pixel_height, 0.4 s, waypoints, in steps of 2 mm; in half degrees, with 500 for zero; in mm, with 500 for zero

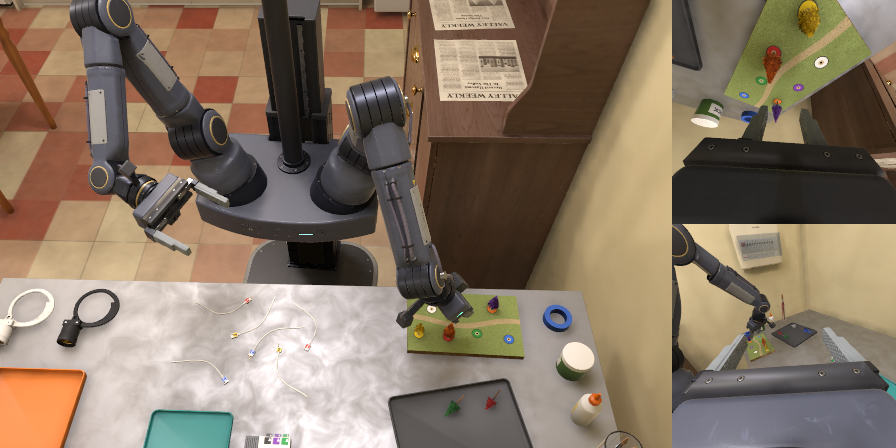R -269 829 656, 87 7 -49, -49 7 -87, 110. L 233 1057 615, 48 84 27, -48 -1 88, 46. Camera 1962, -2 79 62, 100 3 0

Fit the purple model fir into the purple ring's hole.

R203224566500500500500 L492292449499490499500
